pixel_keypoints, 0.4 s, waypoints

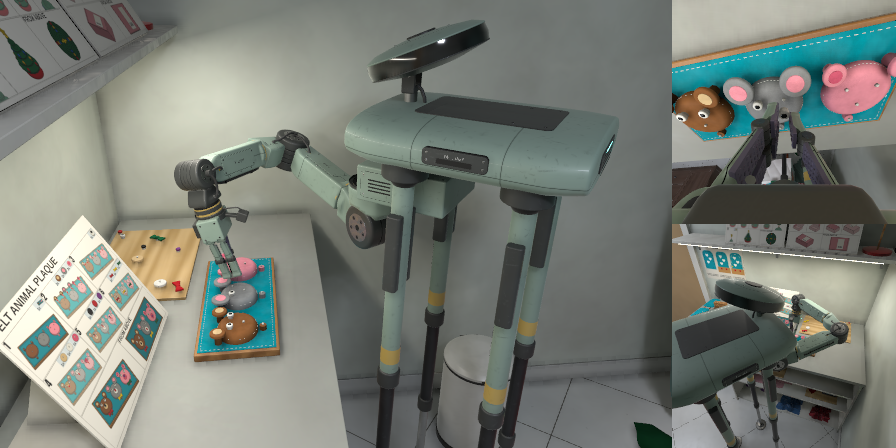R -251 107 1311, 26 88 40, 5 -43 90, 13. Base. Camera 752, 1 -90 -43

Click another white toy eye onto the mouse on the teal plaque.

R380507505395576507397568502 B500500500
